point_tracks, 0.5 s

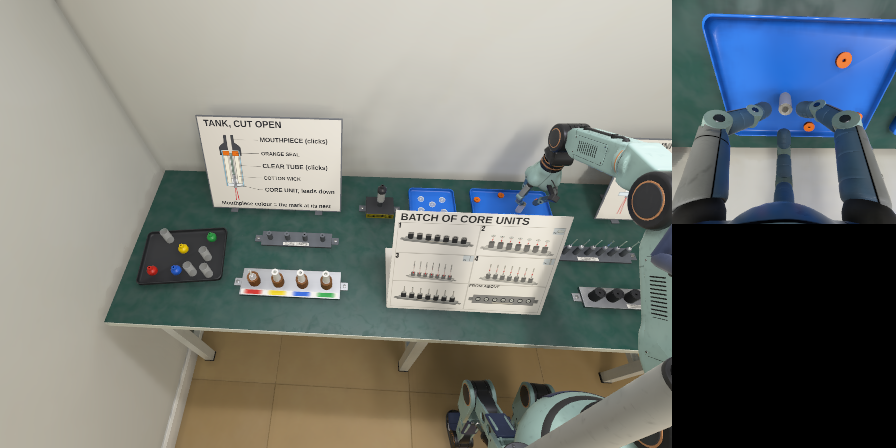R 597 -80 1137, 2 55 83, -84 -44 31, 33, tips 0 -25 147, 22 12 147, -21 12 147. Base. Camera 996, -2 -54 -84
0: (544.6, 171.5, 1.037)
1: (535.5, 200.9, 1.129)
2: (518.2, 193.7, 1.146)
3: (0.000, -0.025, 0.147)
4: (0.022, 0.012, 0.147)
5: (-0.021, 0.012, 0.147)
base: (0.000, 0.000, 0.000)

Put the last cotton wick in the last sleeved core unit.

0: (543.3, 173.1, 1.043)
1: (534.3, 202.2, 1.135)
2: (517.1, 195.0, 1.151)
3: (0.000, -0.026, 0.147)
